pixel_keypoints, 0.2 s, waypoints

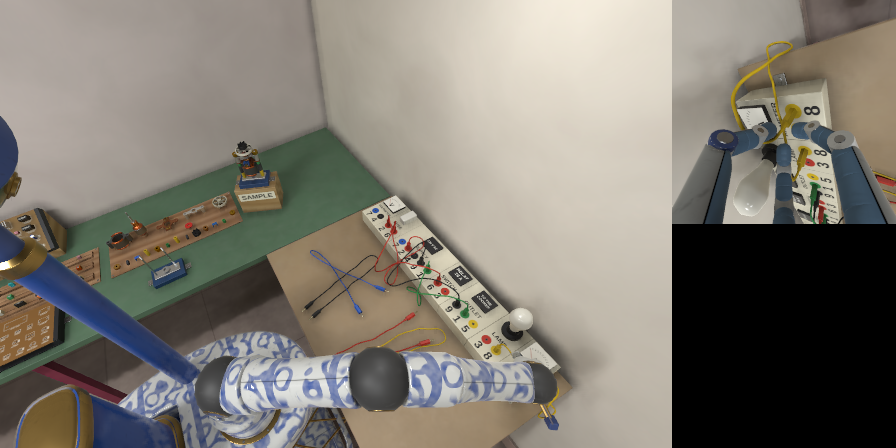R 476 379 849, 41 33 85, -89 -6 46, 21, tips 0 -18 146, 16 10 147, -16 9 146. Base. Camera 1052, -10 -64 -76

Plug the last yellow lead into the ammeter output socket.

R689724480693723484678717480t500500501i500500500m500500500 B500500500
